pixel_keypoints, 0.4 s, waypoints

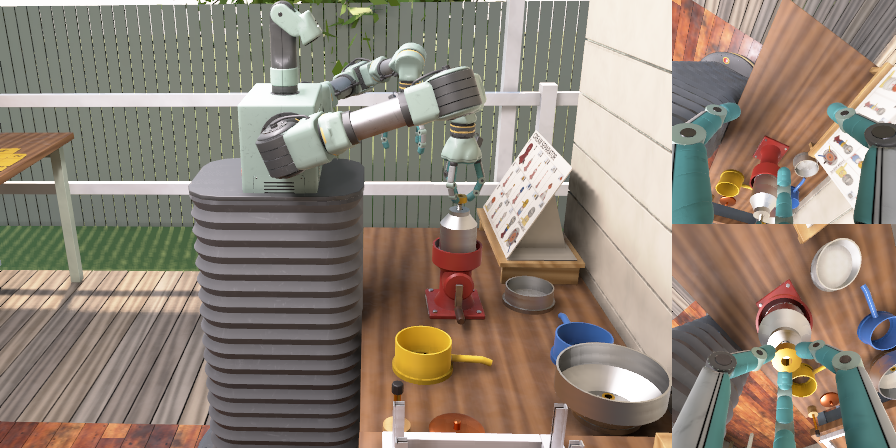R 303 -70 1706, 2 93 36, 41 32 -85, 26, tips 0 -20 146, 21 11 146, -17 11 146. L 209 -230 2002, 1 93 36, 54 -31 78, 108, tips 0 62 147, 54 -31 147, -54 -31 147. Base. Camera 861, -1 -93 -36

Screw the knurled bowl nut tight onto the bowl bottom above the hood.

R623392503617460499625465507t500514494i479489488m518492490 L572318500582372501560388498t500500500i500500500m500500500 B499500500
